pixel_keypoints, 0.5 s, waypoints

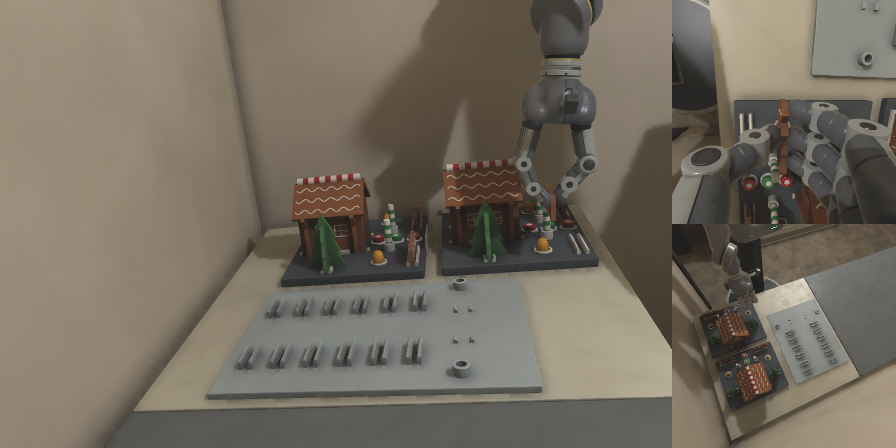R 344 -54 1057, -2 98 19, -98 -6 17, 2, tips 0 -14 176, 30 12 178, 0 12 178, -30 12 178. Base. Camera 446, -13 -94 -30

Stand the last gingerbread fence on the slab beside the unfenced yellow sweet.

R748370536746479535736479534t500511495i500495498m500495498r500494498 B500500500
